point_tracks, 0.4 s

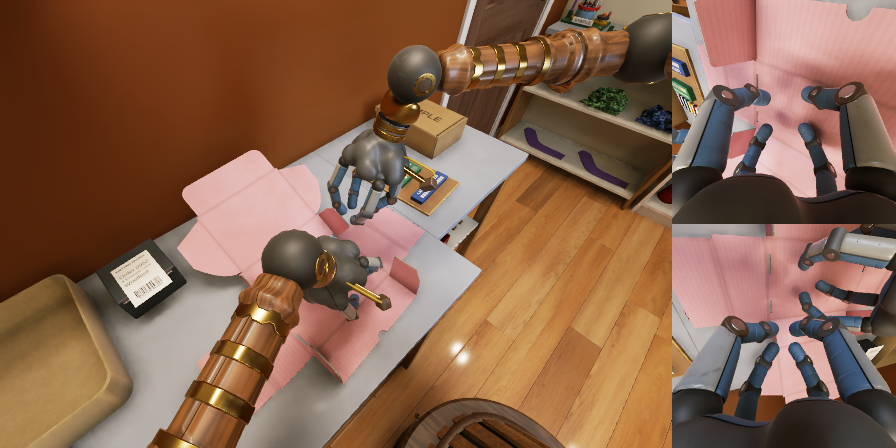R 40 -31 660, -29 71 64, -95 -16 -25, 28, tips 0 -24 179, 24 0 179, 0 24 179, -24 0 179. L 24 113 662, 28 23 93, 26 92 -31, 67, tips 0 47 181, 39 0 179, 0 -40 179, -42 4 180. Base. Camera 623, -1 -64 -77
0: (374.3, 161.8, 0.583)
1: (364.0, 210.6, 0.666)
2: (342.9, 206.8, 0.654)
3: (0.000, -0.024, 0.179)
4: (0.024, 0.000, 0.179)
5: (0.000, 0.024, 0.179)
6: (-0.024, 0.000, 0.179)
10: (329.8, 270.8, 0.550)
11: (351.9, 295.6, 0.648)
12: (340.8, 256.4, 0.675)
13: (0.000, 0.047, 0.181)
14: (0.039, 0.000, 0.179)
15: (0.000, -0.040, 0.179)
16: (-0.042, 0.004, 0.180)
base: (0.000, 0.000, 0.000)

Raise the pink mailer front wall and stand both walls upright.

0: (422.3, 187.6, 0.536)
1: (397.9, 232.4, 0.625)
2: (377.1, 227.9, 0.608)
6: (-0.023, 0.000, 0.179)
10: (319.3, 259.3, 0.565)
11: (343.0, 286.0, 0.661)
12: (337.3, 250.0, 0.687)
13: (0.000, 0.040, 0.179)
14: (0.040, 0.000, 0.179)
16: (-0.040, 0.000, 0.179)
